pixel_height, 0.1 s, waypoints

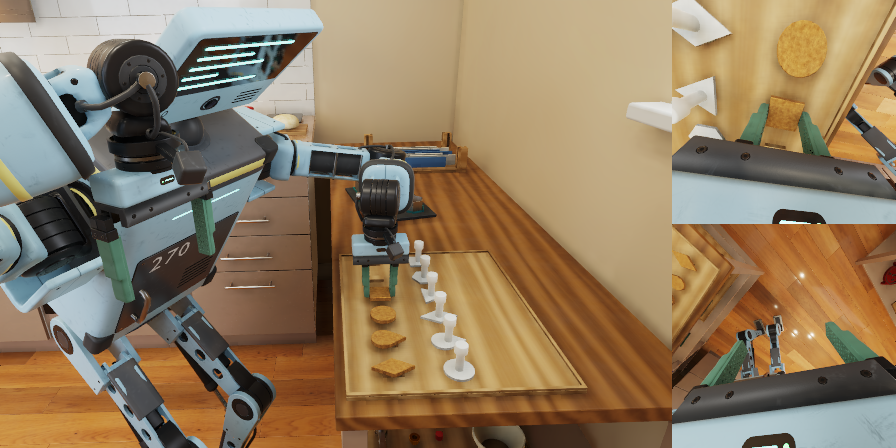R -199 253 470, 0 100 0, -50 0 -87, 110. L 80 520 836, 1 100 0, -100 1 -2, 43. Base. Camera 549, -1 40 92, 100 2 0

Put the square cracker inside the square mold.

R168265295 L378287033500500500499 B501500500
